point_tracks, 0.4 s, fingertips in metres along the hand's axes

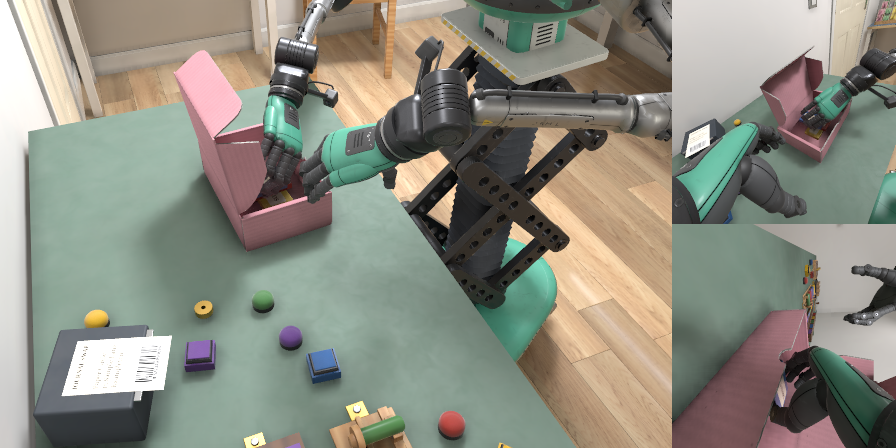R -131 -77 1025, -62 74 27, 44 60 -67, 43, tips 16 20 124, 20 80 125, 5 76 126, -12 73 122, -27 75 109. L 23 -62 827, 5 42 90, 99 8 -9, 84, tips 15 3 124, 21 -96 126, 4 -96 125, -13 -97 122, -27 -97 106. Base. Camera 1482, 0 -74 -68
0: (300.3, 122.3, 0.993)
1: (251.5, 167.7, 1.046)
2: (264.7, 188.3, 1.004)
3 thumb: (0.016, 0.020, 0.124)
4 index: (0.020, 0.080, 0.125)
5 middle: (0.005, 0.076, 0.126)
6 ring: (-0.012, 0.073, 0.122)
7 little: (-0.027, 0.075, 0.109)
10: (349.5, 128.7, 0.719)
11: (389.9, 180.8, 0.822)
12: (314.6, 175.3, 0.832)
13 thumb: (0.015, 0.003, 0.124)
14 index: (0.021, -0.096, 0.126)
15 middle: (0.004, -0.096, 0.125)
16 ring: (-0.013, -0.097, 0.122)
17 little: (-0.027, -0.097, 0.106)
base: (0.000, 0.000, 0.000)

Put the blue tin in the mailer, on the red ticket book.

0: (300.8, 120.3, 0.990)
1: (251.8, 165.5, 1.045)
2: (265.5, 186.9, 1.001)
3 thumb: (0.016, 0.019, 0.124)
4 index: (0.020, 0.081, 0.125)
5 middle: (0.004, 0.077, 0.126)
6 ring: (-0.012, 0.074, 0.122)
7 little: (-0.027, 0.076, 0.109)
10: (347.1, 128.7, 0.725)
11: (381.5, 177.1, 0.833)
12: (313.4, 175.5, 0.837)
13 thumb: (0.015, -0.003, 0.125)
14 index: (0.021, -0.093, 0.126)
15 middle: (0.004, -0.095, 0.125)
16 ring: (-0.013, -0.095, 0.122)
17 little: (-0.027, -0.095, 0.107)
